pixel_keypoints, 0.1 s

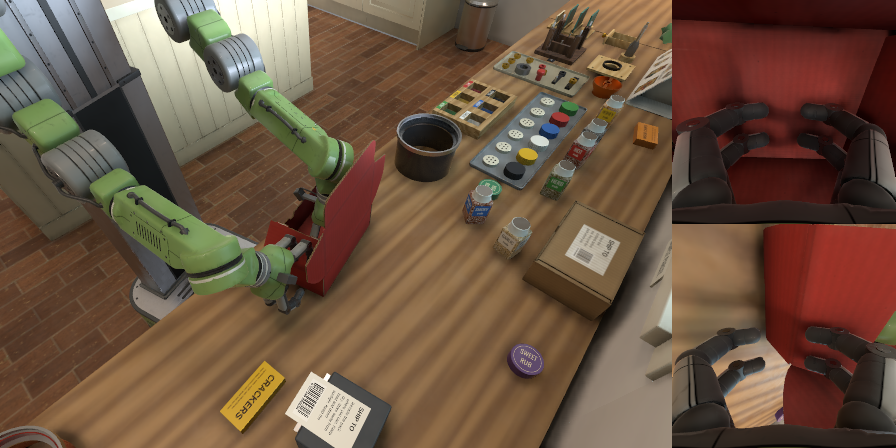R -72 103 760, 39 19 90, 31 -95 6, 44, tips 19 -30 130, 18 29 130, -18 30 131, -18 -30 130. L -9 38 913, 1 64 77, 46 -68 56, 31, tips 19 24 131, 18 -23 131, -18 -24 131, -18 23 131. Base. Camera 727, 0 -64 -77

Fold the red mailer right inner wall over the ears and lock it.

R439551536465587529475540532t500500500i500502500m500500499r500499500 L493476512500512513488537509t500502501i500495504m500496502r500503501 B500500500
